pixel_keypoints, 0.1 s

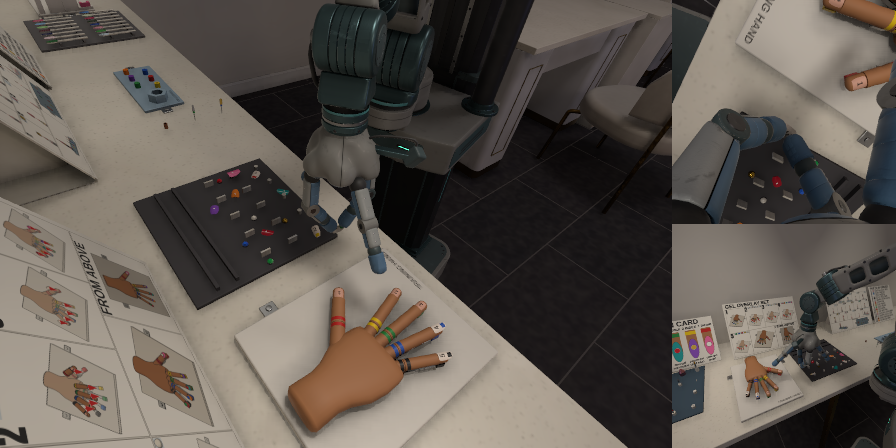R 3 -7 595, -5 76 65, -89 27 -38, 3, tips 0 -11 157, 117 0 144, 0 12 157, -118 0 144. Base. Camera 510, 9 -71 -70

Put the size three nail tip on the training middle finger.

R544423450540520457530526457t500502499i501500499m500496498r499500499 B500500500
